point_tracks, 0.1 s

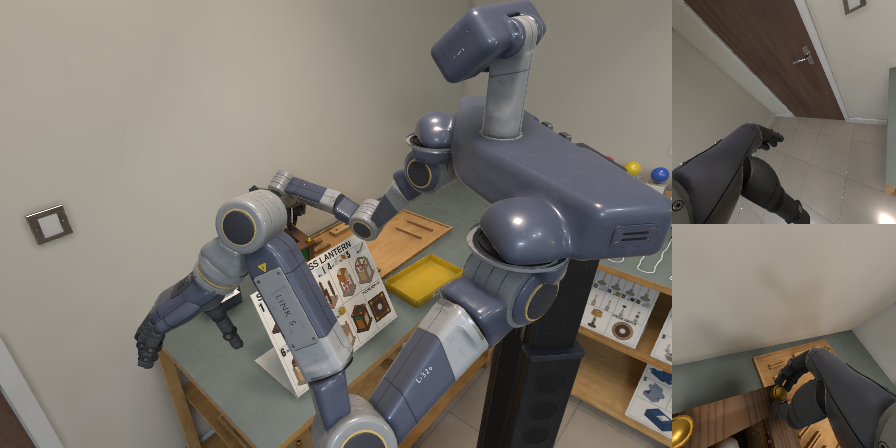R -158 1 1533, 4 87 49, 12 -49 86, 18, tips 14 29 124, 24 62 125, 6 62 125, -10 42 56, -22 41 51. L -204 176 636, 5 87 49, 100 -7 3, 96, tips 15 12 123, 21 -106 124, 4 -106 125, -13 -107 122, -28 -104 102. Base. Camera 963, -4 -87 -49
0: (286.8, 192.4, 1.474)
1: (288.9, 226.1, 1.516)
2: (291.1, 220.7, 1.549)
3: (0.014, 0.029, 0.124)
4: (0.024, 0.062, 0.125)
5: (0.006, 0.062, 0.125)
6: (-0.010, 0.042, 0.056)
7: (-0.022, 0.041, 0.051)
10: (175.9, 277.3, 0.577)
11: (234.5, 340.7, 0.638)
12: (154.3, 346.9, 0.635)
13: (0.015, 0.012, 0.123)
14: (0.021, -0.106, 0.124)
15: (0.004, -0.106, 0.125)
16: (-0.013, -0.107, 0.122)
17: (-0.028, -0.104, 0.102)
base: (0.000, 0.000, 0.000)

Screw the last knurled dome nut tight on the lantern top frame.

0: (286.5, 192.2, 1.474)
1: (288.3, 224.7, 1.524)
2: (291.6, 221.6, 1.543)
3: (0.016, 0.041, 0.121)
4: (0.023, 0.057, 0.124)
5: (0.006, 0.060, 0.124)
7: (-0.021, 0.041, 0.052)
10: (175.8, 277.2, 0.577)
11: (234.5, 340.6, 0.638)
12: (154.3, 346.8, 0.635)
